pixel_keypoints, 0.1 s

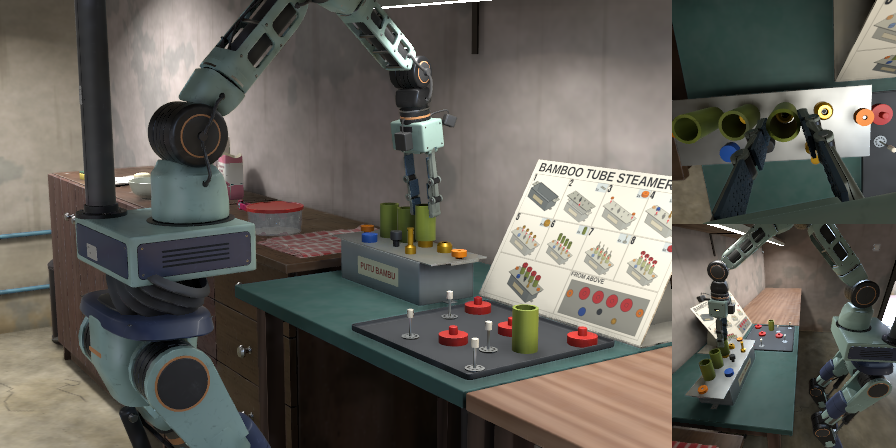R 186 -40 2082, 13 96 27, 65 12 -75, 42. Base. Camera 1283, -1 -98 -17

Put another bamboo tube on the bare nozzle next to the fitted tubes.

R581395501578476500596480502 B500500500
